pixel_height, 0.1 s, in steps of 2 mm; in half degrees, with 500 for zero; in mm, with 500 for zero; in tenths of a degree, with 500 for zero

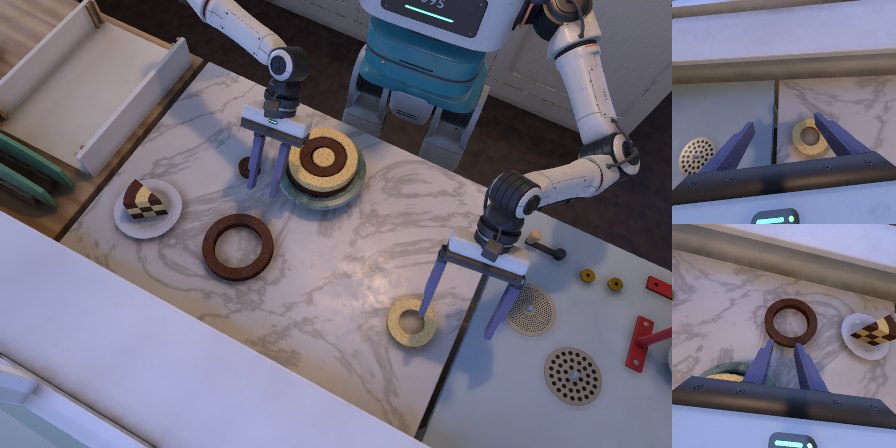R -111 944 522, -22 80 -56, -93 0 37, 39. L 257 901 234, -20 80 -56, -94 0 34, 111. Base. Camera 1914, 4 91 42, 100 -4 0

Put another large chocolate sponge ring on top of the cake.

R242200478500498500500 L456318506 B500500500
